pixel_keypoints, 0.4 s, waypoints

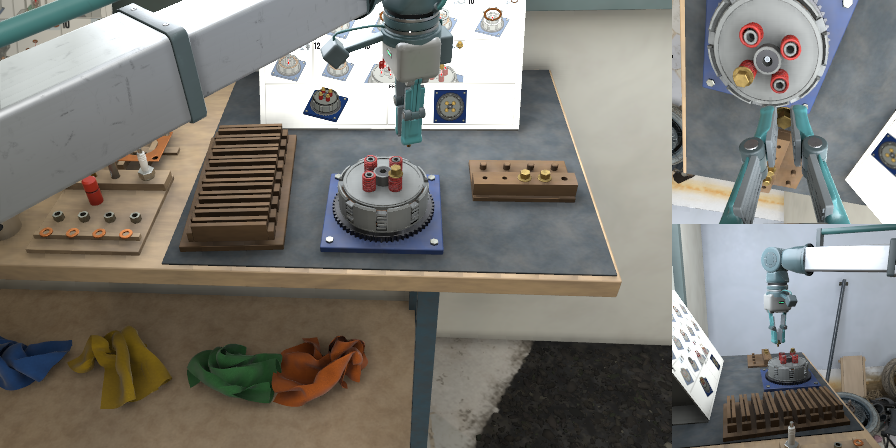R 94 -124 820, 5 75 66, -23 -63 74, 11. Base. Camera 581, -5 -75 -66

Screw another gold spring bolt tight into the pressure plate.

R533237502539371508530361496 B500500500
